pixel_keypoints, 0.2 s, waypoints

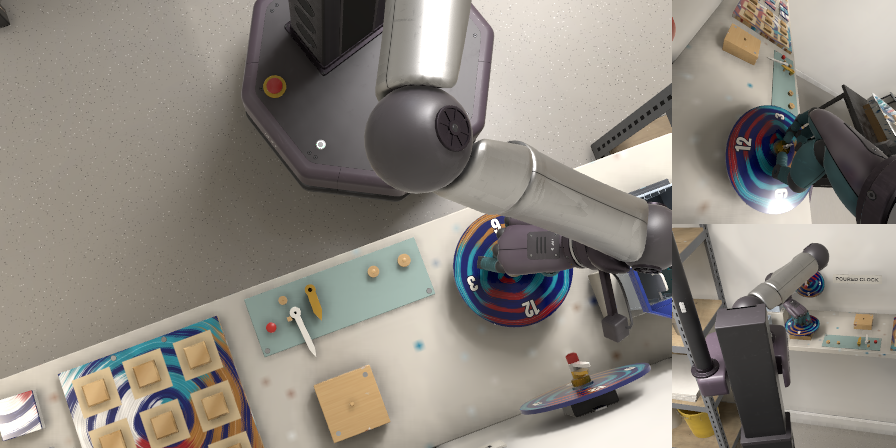R 236 53 1276, -1 13 99, -100 -3 -1, 7, tips 18 31 106, 18 62 108, 7 45 63, -10 42 56, -22 42 51. Base. Camera 1320, 1 -13 -99

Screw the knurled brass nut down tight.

R694547500682560500667559500t500505497i501493497m500500500r500500500l501499501 B500500500
